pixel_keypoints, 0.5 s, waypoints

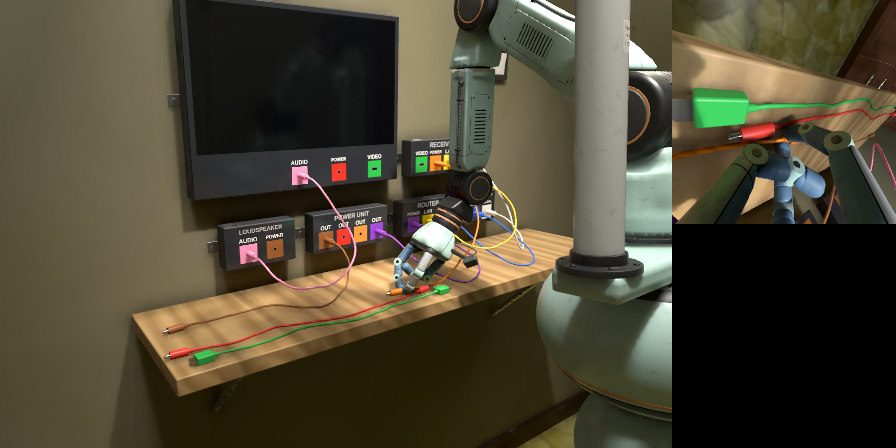R 145 135 1041, -52 85 -3, -77 -49 -40, 18, tips 0 28 102, 10 3 143, -10 4 144. Base. Camera 1171, -1 -98 -22

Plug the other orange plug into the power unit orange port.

R598522500574600499563590501t500500500i479494486m520493487 B500500500
